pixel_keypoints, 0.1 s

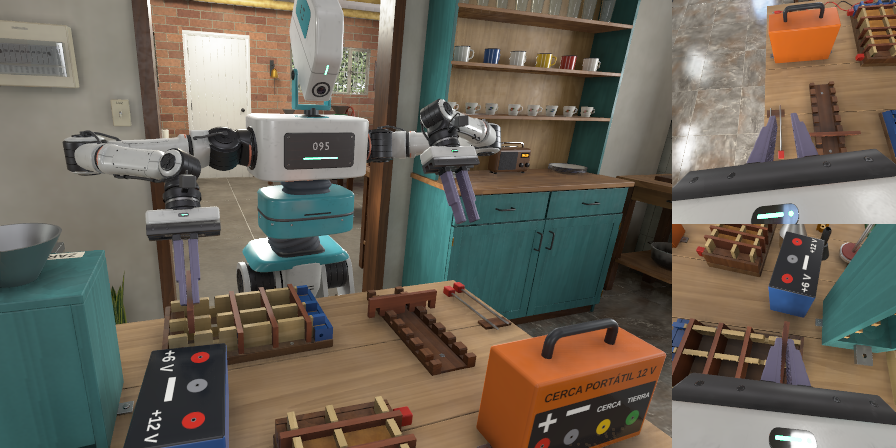R -266 135 740, 16 96 -24, -94 7 -33, 9. L 293 -16 915, 20 95 -24, -91 9 -41, 27. Base. Camera 486, 4 -95 -31

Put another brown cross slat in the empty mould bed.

R348519502359612501347614505 L614415500 B500500500
